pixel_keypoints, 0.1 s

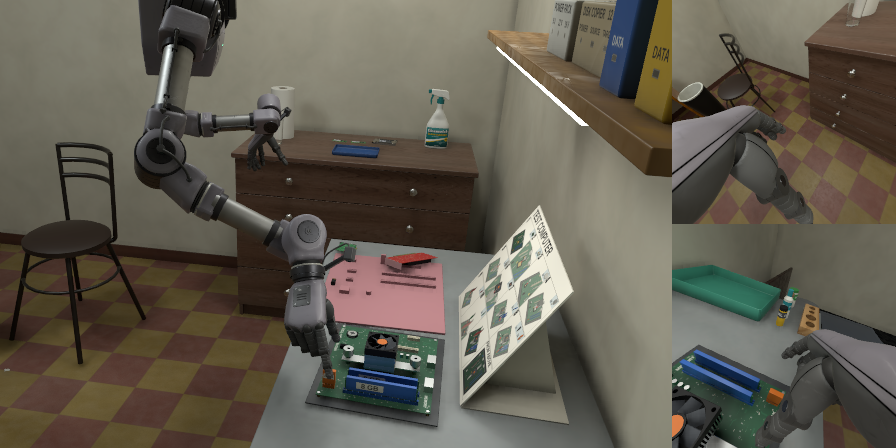R -12 237 1076, 28 90 32, -20 38 -90, 68, tips 15 -10 124, 26 103 125, 5 43 74, -11 40 66, -27 37 59. L -216 -206 1996, 34 84 42, 77 0 -63, 96, tips 15 12 123, 26 -105 124, 5 -106 125, -16 -106 122, -40 -102 103. Base. Camera 713, 4 -92 -38

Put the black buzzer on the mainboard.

R474596522494661519490694534t500513500i499490501m500500500r500500499l500500499 L422360500 B500500500
